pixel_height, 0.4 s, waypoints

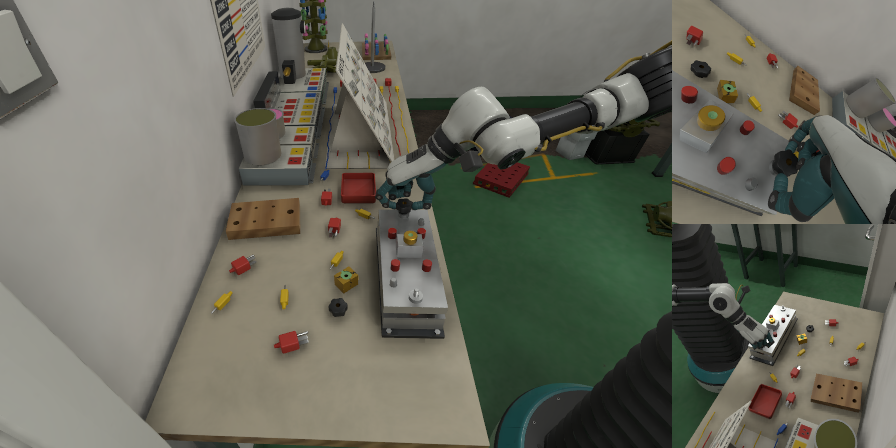R 119 468 559, 1 100 -1, -99 1 13, 14, tips 17 26 106, 17 68 107, 6 44 64, -10 41 57, -22 41 52. Base. Camera 550, -3 67 74, 100 4 0

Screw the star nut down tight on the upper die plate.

R403209082501614501486t501508497i501491497m500501499r500501499l500500500 B500500500
